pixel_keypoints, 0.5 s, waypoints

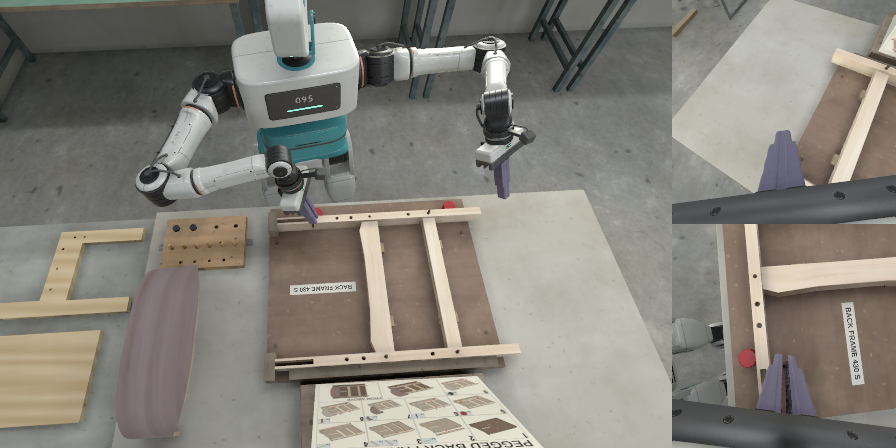R -69 -18 1105, 26 50 82, -18 86 -47, 6. L 453 -83 1014, 32 75 58, -77 56 -31, 0. Base. Camera 1911, 0 -48 -88

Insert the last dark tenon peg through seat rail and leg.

R526442526533467528535473533 L662396500662457499668449501 B500500500
